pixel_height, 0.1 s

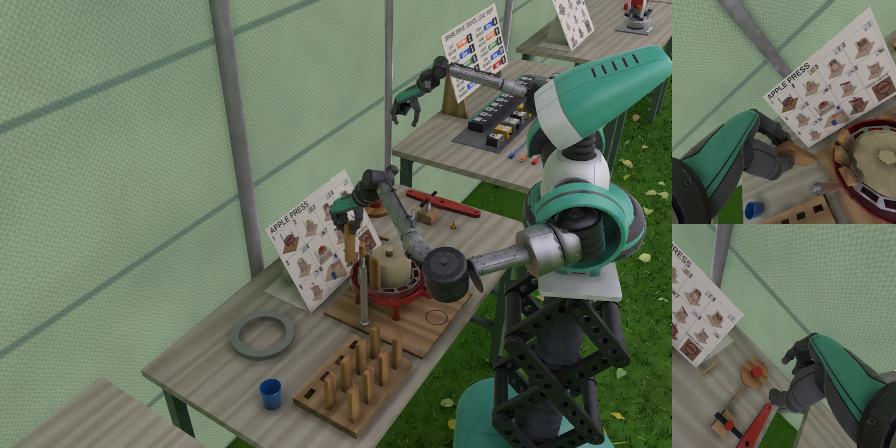R 196 917 1913, 0 100 0, -93 0 36, 27, tips 16 18 124, 15 77 125, 6 43 74, -10 40 66, -21 39 59. L -4 986 1400, 0 100 0, 82 0 -58, 9, tips 15 -33 124, 24 -57 126, 7 -58 125, -10 -42 56, -22 -42 51. Base. Camera 1309, -2 57 82, 100 4 0

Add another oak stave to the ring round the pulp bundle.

R404121393500500500499t500500500i500500500m500500500r500500500l500500500 L354211345500500500491t502484495i498509497m499506497r500500500l501501500 B500500500
